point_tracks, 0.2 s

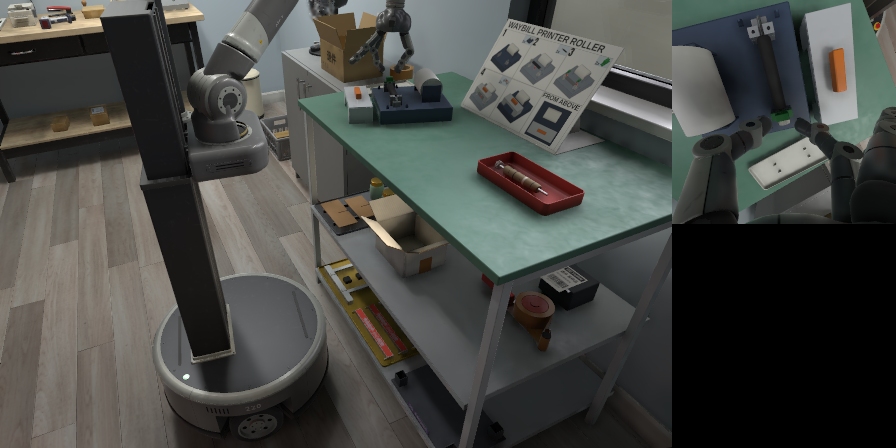R 179 -526 1558, -4 90 43, -98 -13 17, 30, tips 0 -29 176, 30 123 158, 0 25 178, -30 123 159. Base. Camera 1478, -3 -82 -57
0: (392.2, 25.9, 1.506)
1: (396.3, 65.5, 1.554)
2: (381.3, 64.4, 1.562)
3: (0.000, -0.029, 0.176)
4: (0.030, 0.123, 0.158)
5: (0.000, 0.025, 0.178)
6: (-0.030, 0.123, 0.159)
base: (0.000, 0.000, 0.000)

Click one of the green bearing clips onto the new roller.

0: (393.0, 24.1, 1.499)
1: (395.1, 63.9, 1.548)
2: (382.7, 62.5, 1.560)
3: (0.000, -0.025, 0.176)
4: (0.030, 0.125, 0.157)
5: (0.000, 0.020, 0.178)
6: (-0.030, 0.124, 0.157)
